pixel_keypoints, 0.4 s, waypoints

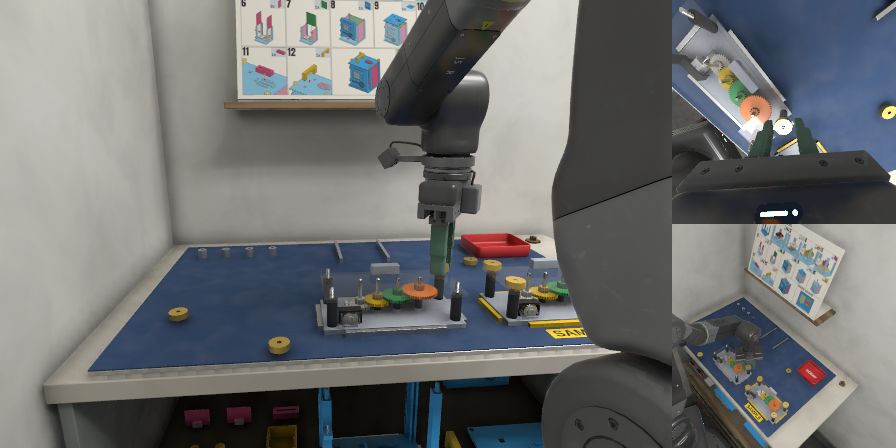R 151 54 596, 0 97 25, 45 -22 86, 31. Base. Camera 1074, 0 -97 -25

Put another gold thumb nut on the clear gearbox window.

R616403531614533522606516538 B500500500
